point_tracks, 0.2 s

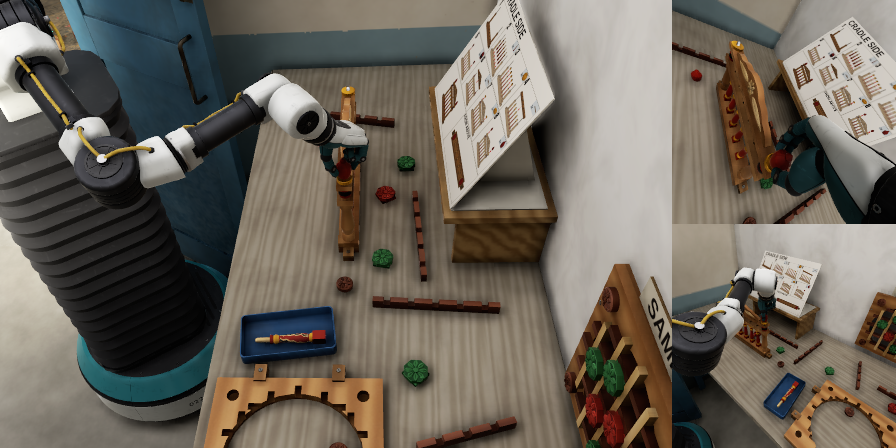R 13 -116 1175, 6 69 73, 74 -52 43, 25, tips 15 26 124, 24 65 125, 6 67 126, -10 40 62, -21 39 56. Base. Camera 1024, -6 -68 -73
0: (338.2, 116.5, 1.088)
1: (333.3, 170.6, 1.166)
2: (349.8, 160.0, 1.185)
3: (0.015, 0.026, 0.124)
4: (0.024, 0.065, 0.125)
5: (0.006, 0.067, 0.126)
6: (-0.010, 0.040, 0.062)
7: (-0.021, 0.039, 0.056)
base: (0.000, 0.000, 0.000)

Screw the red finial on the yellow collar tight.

0: (338.6, 116.8, 1.087)
1: (335.0, 167.5, 1.172)
2: (348.7, 163.2, 1.178)
3: (0.016, 0.034, 0.122)
4: (0.023, 0.060, 0.124)
5: (0.006, 0.059, 0.123)
6: (-0.010, 0.040, 0.059)
7: (-0.020, 0.039, 0.054)
